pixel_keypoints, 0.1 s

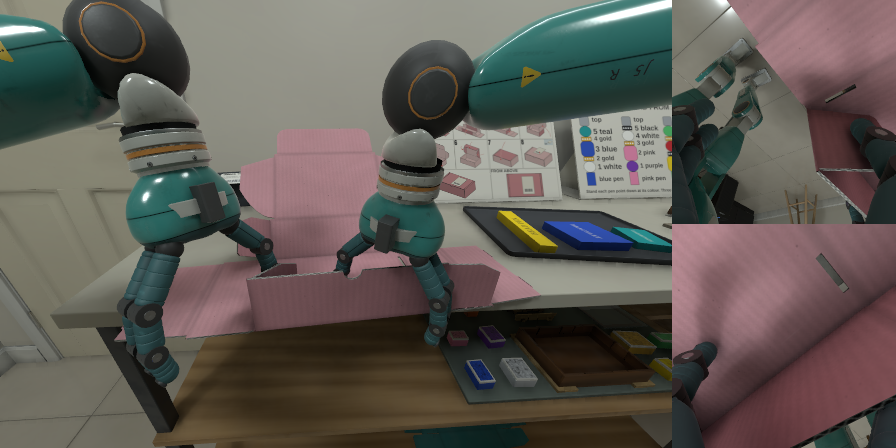R 62 99 308, -6 88 47, 83 31 -47, 114, tips 0 -66 146, 12 65 147, -12 66 147. L -113 92 248, 18 94 28, 53 -33 78, 113, tips 0 65 145, 12 -64 146, -12 -64 146. Base. Head 0 25. Camera 1052, 0 -91 -42

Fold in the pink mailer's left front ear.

R557503519507600494594658512t500507501i500500500m500500500 L363472453451590473329730440t500502500i500501500m500500500 B500500500
